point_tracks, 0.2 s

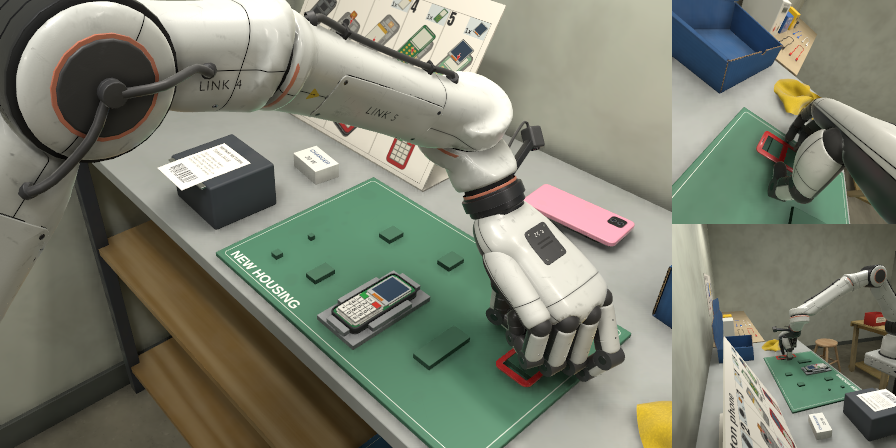R 238 152 784, 2 81 59, 64 44 -63, 27, tips 24 33 155, 23 101 156, 9 62 105, -14 57 94, -30 55 84. Camera 602, -1 -80 -60
0: (559.1, 275.1, 0.713)
1: (524.1, 342.8, 0.799)
2: (558.2, 366.0, 0.769)
3: (0.024, 0.033, 0.155)
4: (0.023, 0.101, 0.156)
5: (0.009, 0.062, 0.105)
6: (-0.014, 0.057, 0.094)
7: (-0.030, 0.055, 0.084)

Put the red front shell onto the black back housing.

0: (558.9, 275.9, 0.714)
1: (524.0, 343.5, 0.799)
2: (558.0, 366.6, 0.770)
3: (0.023, 0.033, 0.155)
6: (-0.015, 0.057, 0.093)
7: (-0.030, 0.056, 0.085)
